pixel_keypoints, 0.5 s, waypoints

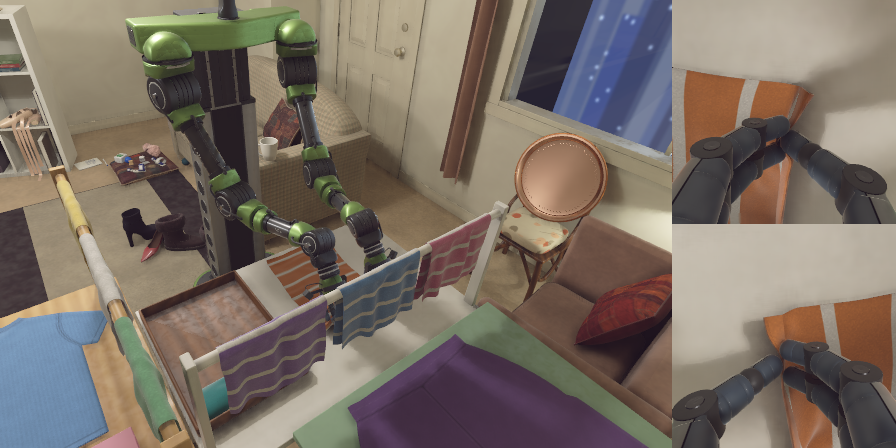R -11 270 1240, 1 85 53, -53 -45 72, 0, tips 0 -10 145, 12 6 147, -12 6 147. L 123 216 1323, 1 85 53, 60 42 -68, 0, tips 0 6 146, 12 -4 148, -12 -5 147. Base. Camera 1004, 5 -80 -59

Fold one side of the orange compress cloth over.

R481551517488607500484601507t500522488i500483491m500482491 L527522513532574500528571502t500476487i500521489m500518490
